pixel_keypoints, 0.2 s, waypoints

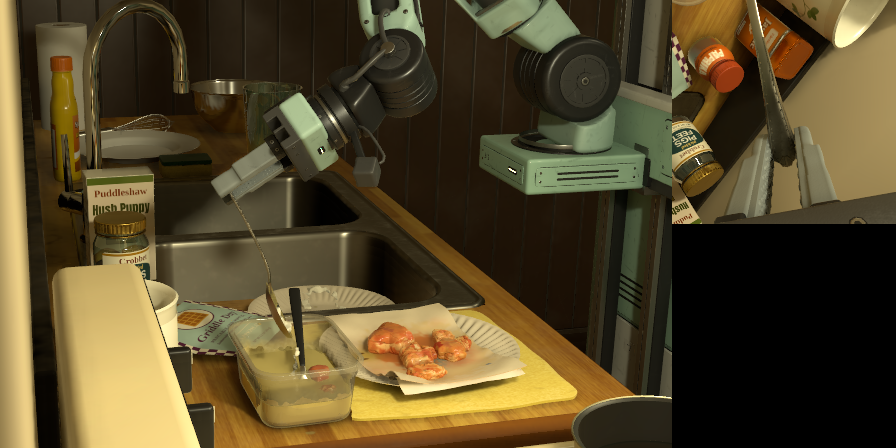R -117 -39 1212, -83 56 -2, -16 -27 -95, 18. Camera 639, 2 -96 -28

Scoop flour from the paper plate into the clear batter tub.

R506357490406431473404424486
